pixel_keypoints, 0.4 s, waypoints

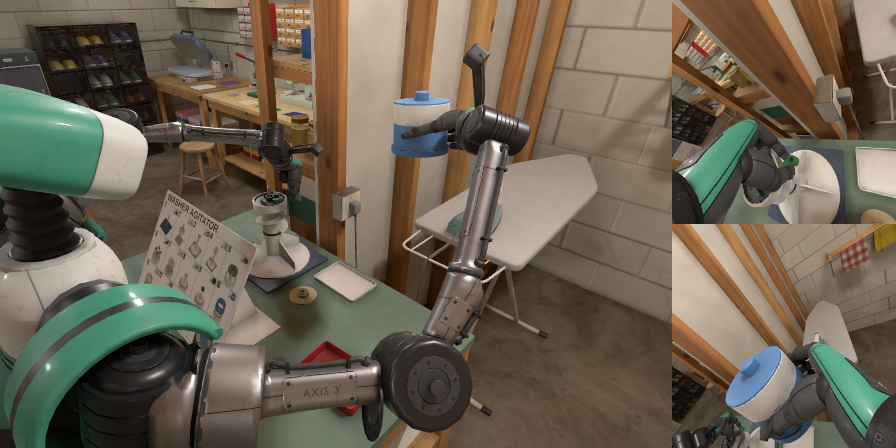R 172 -177 736, -60 -4 80, 76 -31 57, 91, tips 14 -11 123, 20 95 126, 3 95 126, -13 93 122, -28 94 107. L -114 -81 1109, 1 86 51, -16 50 -85, 0, tips 15 -35 124, 16 -56 126, 7 -44 65, -10 -42 58, -22 -41 53. Base. Camera 738, 0 -87 -50

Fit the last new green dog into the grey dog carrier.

R649338499574364506607350494t501535504i500480501m501488499r500497500l500501500 L431362507435427505434422505t501493498i501508497m500500500r500500499l501500500 B500500500
